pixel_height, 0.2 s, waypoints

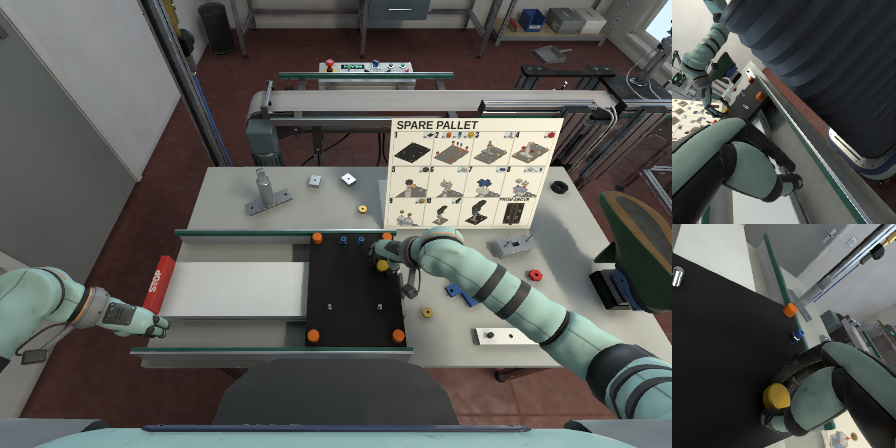R 110 637 318, 0 100 0, -71 0 71, 24, tips 11 20 105, 20 56 106, 4 57 105. L -346 594 151, 0 100 0, -100 0 -1, 0, tips 12 -31 104, 13 -48 106, 6 -36 62. Base. Head 0 54. Camera 718, 0 82 57, 100 0 0

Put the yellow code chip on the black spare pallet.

R381265080500500500506t500495500i500506500m500505500 L155333125t500501501i500500500 B500500500
